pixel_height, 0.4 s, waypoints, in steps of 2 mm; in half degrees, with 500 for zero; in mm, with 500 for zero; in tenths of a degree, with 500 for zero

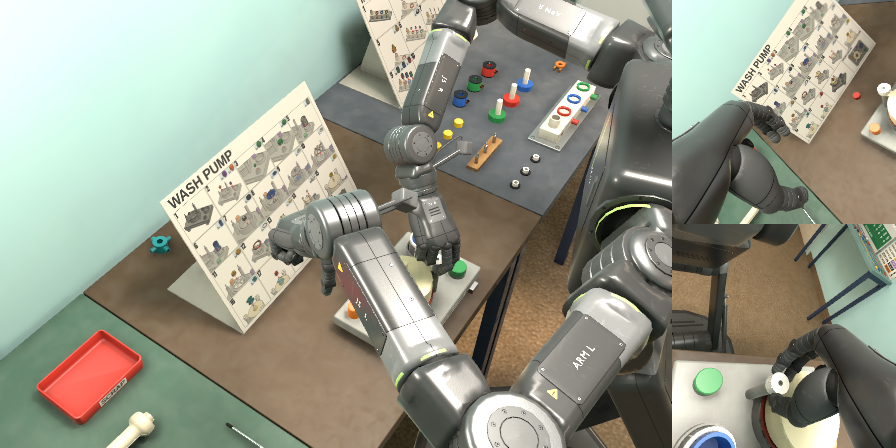R 189 979 845, 0 100 0, 43 0 -90, 17, tips 13 29 124, 24 62 125, 7 61 125, -10 40 62, -21 40 56. L -28 784 660, -1 100 0, 50 0 -86, 62, tips 15 -8 124, 24 -85 125, 7 -85 125, -10 -41 66, -22 -39 60. Base. Camera 1927, 0 72 69, 100 -1 0

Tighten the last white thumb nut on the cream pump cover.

R436259474499569500485t504511497i499495499m500495498r500500496l500500497 L312268571500500500501t500500500i500500500m500500500r500500500l500500500 B500500500
